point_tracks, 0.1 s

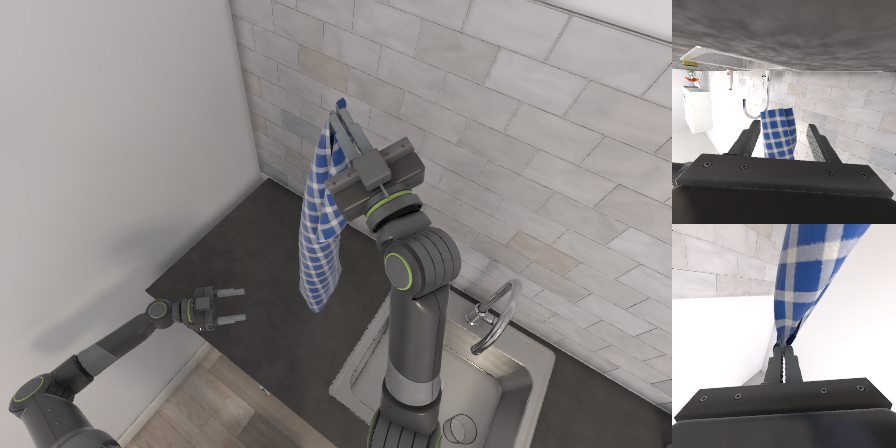R 8 -134 455, -43 -85 31, -88 47 7, 3. L -271 229 983, 97 -8 22, -19 -82 54, 66. Camera 1267, 6 -56 -83
0: (383.7, 196.3, 0.418)
1: (348.6, 116.6, 0.454)
2: (332.9, 125.4, 0.456)
10: (194.9, 308.9, 0.956)
11: (239.2, 289.4, 1.006)
12: (240.4, 318.0, 0.959)

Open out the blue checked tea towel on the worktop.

0: (396.3, 206.1, 0.414)
1: (353.2, 125.4, 0.445)
2: (336.9, 137.1, 0.449)
10: (195.1, 309.0, 0.956)
11: (239.4, 289.5, 1.006)
12: (240.6, 318.1, 0.959)
